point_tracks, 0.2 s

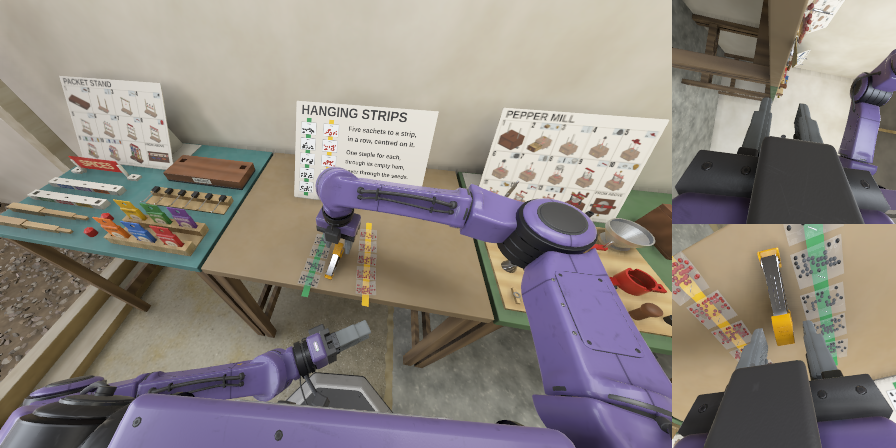R 8 55 603, 2 59 80, -93 -28 24, 44. L 61 243 508, 92 -29 24, 0 -65 -76, 30. Base. Camera 1306, 0 -64 -76
0: (337.3, 216.0, 0.507)
1: (349.3, 247.2, 0.596)
2: (327.1, 240.0, 0.611)
10: (311.4, 353.2, 0.478)
11: (362.7, 326.9, 0.489)
12: (360.8, 333.1, 0.527)
base: (0.000, 0.000, 0.000)

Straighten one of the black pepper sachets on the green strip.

0: (337.5, 207.3, 0.483)
1: (349.9, 241.2, 0.572)
2: (326.8, 233.9, 0.587)
10: (311.4, 353.3, 0.478)
11: (362.6, 326.9, 0.489)
12: (360.8, 333.2, 0.527)
